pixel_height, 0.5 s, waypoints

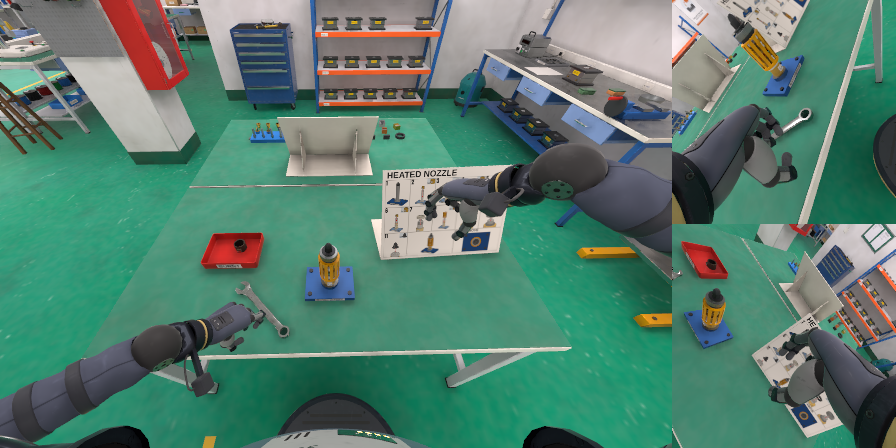R 233 376 342, -1 100 1, -51 -1 86, 52, tips 15 13 124, 23 80 125, 7 81 125, -10 40 66, -21 39 60. L -222 634 198, 5 100 7, -66 8 -74, 17, tips 17 -25 107, 17 -70 108, 6 -44 74, -10 -40 66, -21 -39 60. Base. Head 0 48. Camera 686, 0 74 67, 100 0 0

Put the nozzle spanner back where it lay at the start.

R442222308499501500501t500500500i500500500r500500500l501500499 L249331051499500500501t500500500i500500500m499500500r500500499l501501499 B585500499
